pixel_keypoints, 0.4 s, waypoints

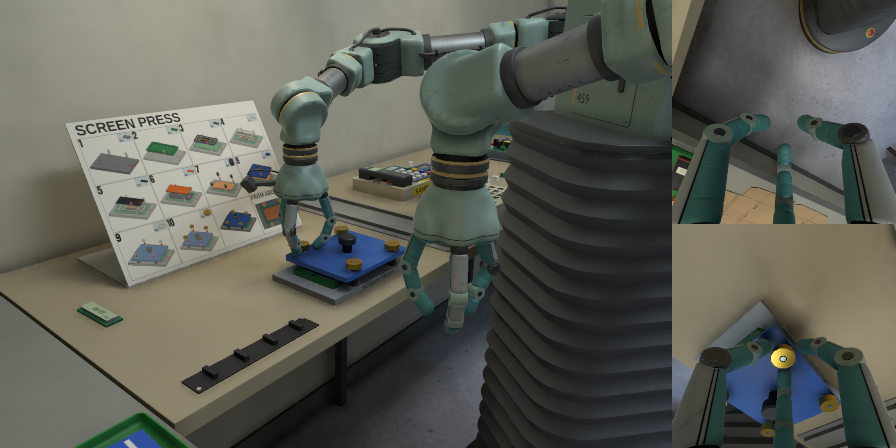R -61 34 1004, 0 94 34, 32 -32 89, 35, tips 0 -25 146, 22 13 146, -22 13 147. L 129 97 641, 0 94 33, 90 -15 42, 36, tips 0 26 146, 23 -13 147, -23 -13 147. Base. Camera 1229, 0 -94 -34

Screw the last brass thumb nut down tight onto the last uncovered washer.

R464431500452528522479526478t500500500i500500500m501500500 L618476500633616501589633498t500500500i500500500m500500500 B500500500
